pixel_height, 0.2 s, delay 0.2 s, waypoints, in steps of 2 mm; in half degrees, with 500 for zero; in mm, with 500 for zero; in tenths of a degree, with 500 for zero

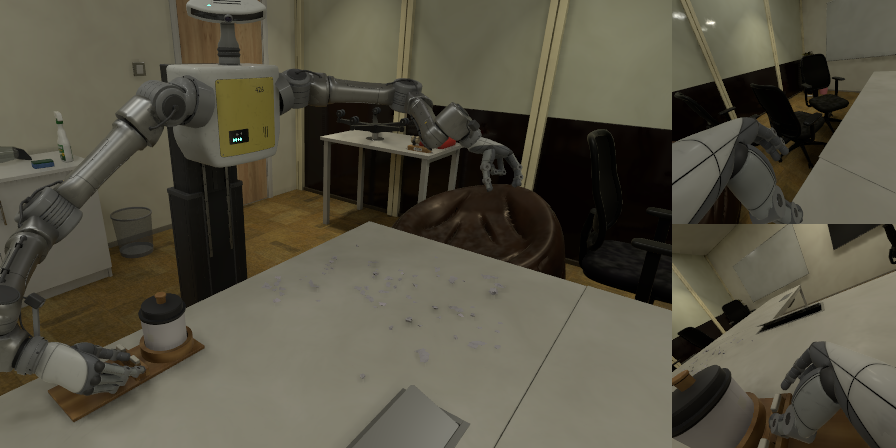R -382 574 694, 53 51 68, 76 6 -65, 22, tips 14 24 134, 16 77 135, 7 47 79, -11 44 71. L 482 351 1211, 20 90 -39, -95 8 -30, 69, tips 12 -8 134, 26 -93 135, 7 -93 135, -11 -44 71. Base. Camera 1365, 1 37 93, 100 -2 0

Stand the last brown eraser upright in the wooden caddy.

R130362395499500501499t500501500i500500500m500500501r500500500 L502183507500501500499t501500499i500500500m500500500r500500500 B500500500
